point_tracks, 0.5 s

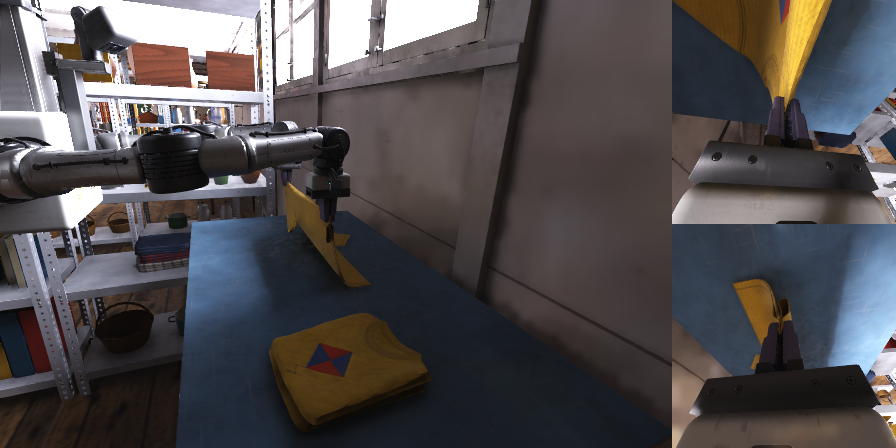R -21 -21 803, -3 95 32, -93 9 -36, 4. L -178 -151 1179, -3 95 31, -93 9 -35, 5. Base. Camera 437, 3 -95 -31
0: (327.4, 165.4, 0.765)
1: (331.0, 214.1, 0.807)
2: (321.7, 214.9, 0.798)
10: (284.9, 147.0, 1.142)
11: (282.1, 181.2, 1.175)
12: (288.8, 180.9, 1.183)
base: (0.000, 0.000, 0.000)

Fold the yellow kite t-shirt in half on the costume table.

0: (317.3, 182.0, 0.767)
1: (323.7, 229.1, 0.811)
2: (316.0, 230.4, 0.805)
10: (278.1, 158.3, 1.145)
11: (278.4, 192.0, 1.182)
12: (283.8, 191.4, 1.189)
